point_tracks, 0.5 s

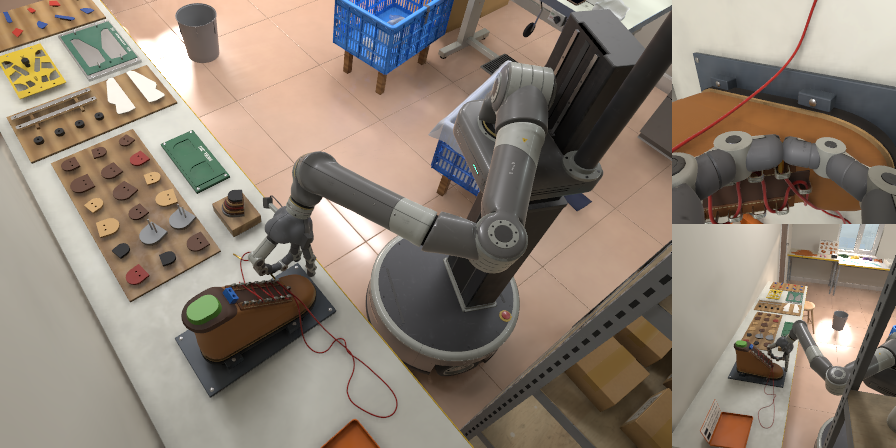R -157 112 1154, -41 80 44, 67 -7 74, 0, tips 0 -12 158, 30 111 168, 0 7 160, -30 113 167. Base. Camera 1128, 5 -57 -82
0: (287.5, 230.4, 1.101)
1: (265.7, 270.9, 1.147)
2: (272.2, 269.8, 1.162)
3: (0.000, -0.012, 0.158)
4: (0.030, 0.111, 0.168)
5: (0.000, 0.007, 0.160)
6: (-0.030, 0.113, 0.167)
base: (0.000, 0.000, 0.000)

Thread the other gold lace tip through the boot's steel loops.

0: (285.6, 228.4, 1.098)
1: (262.3, 265.7, 1.152)
2: (268.7, 264.2, 1.167)
3: (0.000, -0.010, 0.157)
4: (0.030, 0.106, 0.171)
5: (0.000, 0.003, 0.158)
6: (-0.030, 0.107, 0.171)
